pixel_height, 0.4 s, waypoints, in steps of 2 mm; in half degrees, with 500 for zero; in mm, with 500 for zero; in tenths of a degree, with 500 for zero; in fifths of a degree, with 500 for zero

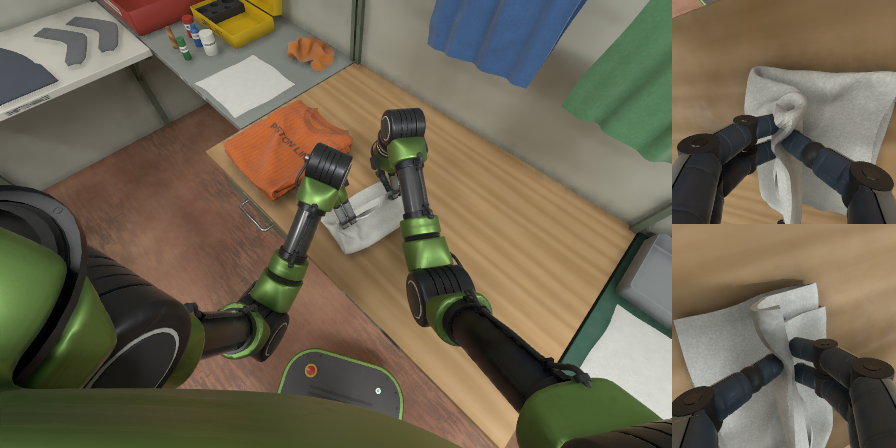R 153 673 489, 22 95 -23, 48 -31 -82, 4, tips 0 -9 142, 12 12 146, -12 12 146. L 23 672 399, 30 94 -18, -41 30 86, 0, tips 0 7 142, 12 -9 145, -12 -9 145. Base. Head 15 60. Camera 1557, 0 87 50, 100 0 0

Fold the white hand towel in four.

R382187430489501488496t500511495i500489495m500488495 L338214430488503490501t500489495i500511495m500511495 E500500
